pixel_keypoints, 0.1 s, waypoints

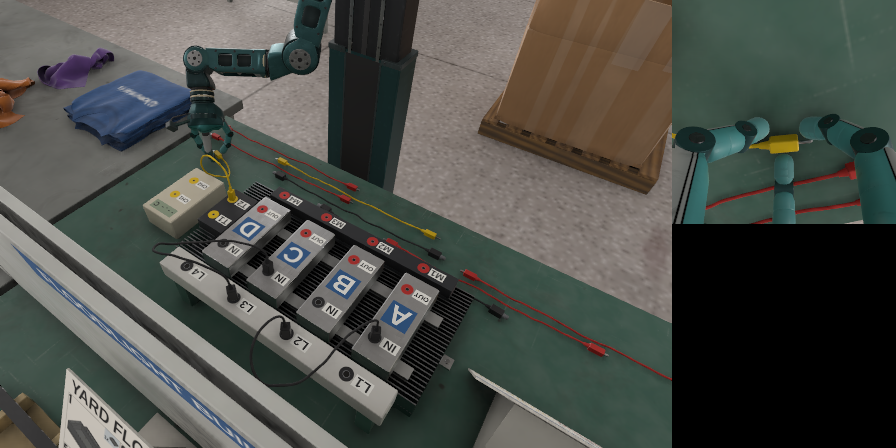R -345 -204 1184, -3 67 74, -9 -74 66, 33, tips 0 -24 152, 21 12 152, -22 13 152. Base. Camera 769, 3 -67 -74

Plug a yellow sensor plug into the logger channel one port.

R367325483375388486377374482t500500500i500501500m501500500 B500500500
